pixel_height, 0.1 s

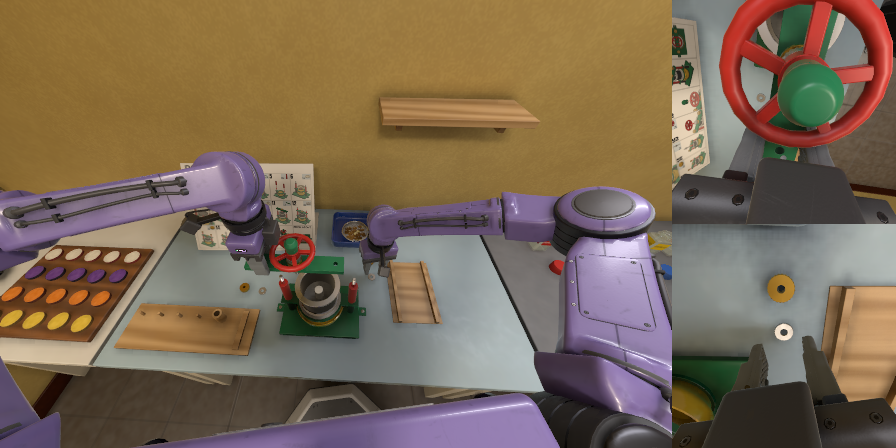R 117 610 354, 0 100 -1, 99 0 16, 38. L -150 404 252, -1 100 0, -4 0 -100, 35. Base. Head -6 49. Camera 669, 0 75 66, 100 0 0

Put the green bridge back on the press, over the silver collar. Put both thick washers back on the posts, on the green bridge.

R372270039501500500500 L284264251500500498465 B500500500 E500500
